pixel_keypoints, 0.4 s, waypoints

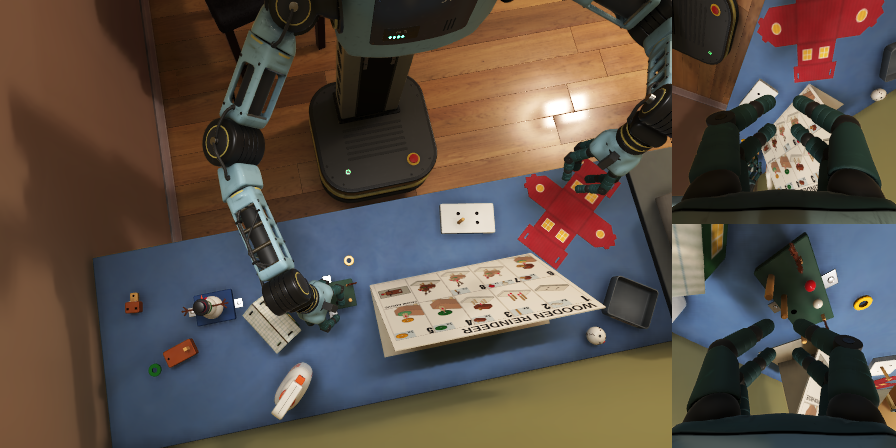R -11 185 1035, 35 28 89, 33 -93 17, 19, tips 19 -17 132, 19 17 131, -19 17 131, -19 -17 131. L 489 -95 936, -19 37 91, 68 72 -16, 17, tips 18 17 131, 19 -16 131, -19 -17 131, -19 16 131. Base. Camera 1869, 0 -18 -98

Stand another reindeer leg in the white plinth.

R473612521492633520497613519t500500500i500500500m500500500r500500500 L785381500747436500735421499i500500500m500500500r500501500 B500500500
